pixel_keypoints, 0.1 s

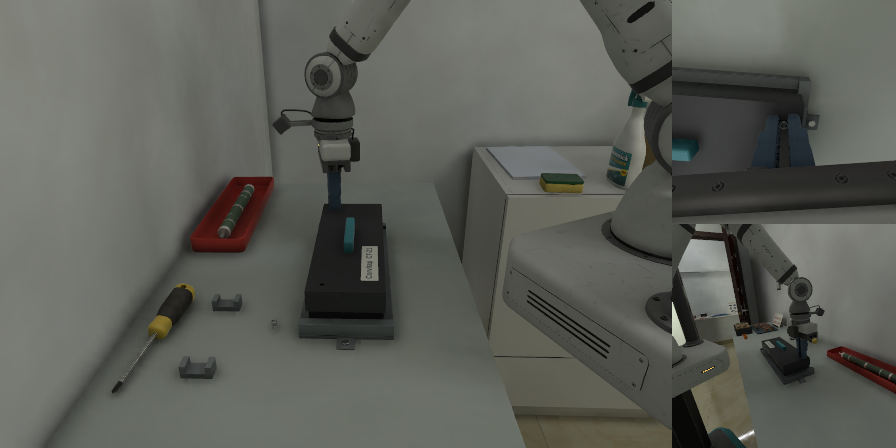R -3 -41 888, 2 91 42, -10 -42 90, 8. Base. Camera 422, -2 -90 -43

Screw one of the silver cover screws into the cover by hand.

R496368500495472493500458507
